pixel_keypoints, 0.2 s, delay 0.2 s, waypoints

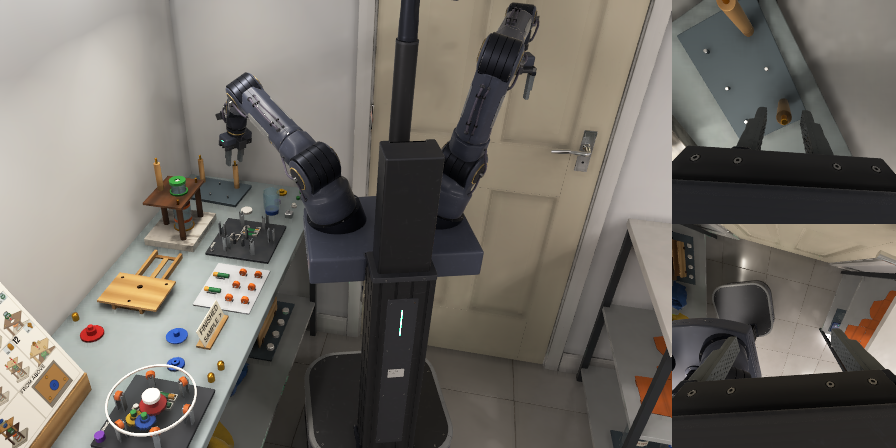R 494 -373 1747, -2 83 56, 99 -4 10, 110. L -372 -233 2198, -16 73 67, 73 -37 58, 40. Base. Camera 1165, 2 -83 -56

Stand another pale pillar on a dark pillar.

R675246500 L401381512406416512392424512 B500500500
